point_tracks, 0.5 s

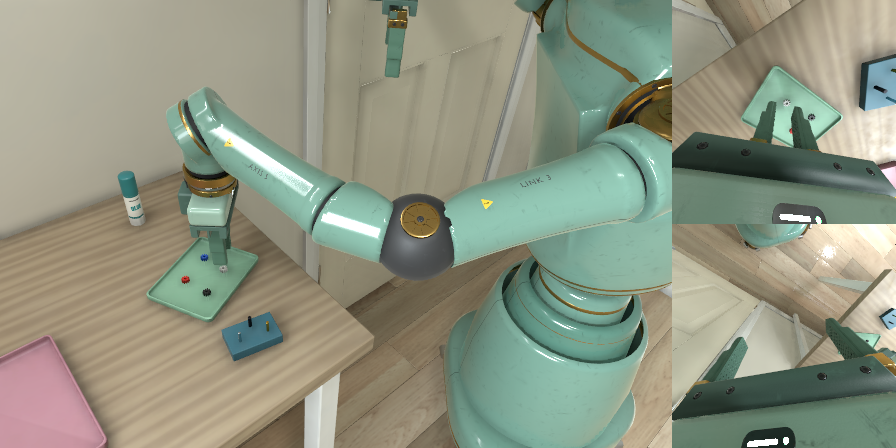R 86 -263 798, -4 75 65, -8 65 -76, 110. L -169 37 772, -5 75 66, 0 66 -75, 23. Camera 1366, 4 -75 -65
0: (401.5, -34.0, 0.719)
1: (391.4, 34.6, 0.847)
2: (391.7, 69.0, 0.749)
10: (211.8, 183.0, 0.693)
11: (218.3, 258.5, 0.756)
12: (223.1, 238.3, 0.788)

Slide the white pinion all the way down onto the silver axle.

0: (401.6, -34.0, 0.720)
1: (391.4, 34.6, 0.847)
2: (391.7, 68.9, 0.749)
10: (212.6, 190.9, 0.697)
11: (218.7, 265.3, 0.760)
12: (223.5, 244.9, 0.792)
